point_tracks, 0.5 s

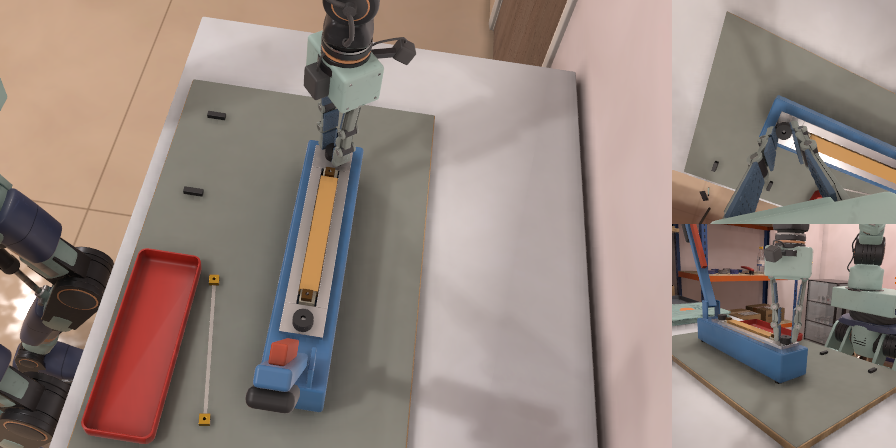R -1 -116 1134, -8 56 82, 51 73 -45, 24. Base. Camera 988, 7 -57 -82
0: (340.8, 84.3, 1.035)
1: (326.1, 132.8, 1.144)
2: (342.0, 153.8, 1.124)
base: (0.000, 0.000, 0.000)

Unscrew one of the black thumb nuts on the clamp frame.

0: (340.9, 83.3, 1.036)
1: (321.9, 142.4, 1.133)
2: (345.9, 142.8, 1.136)
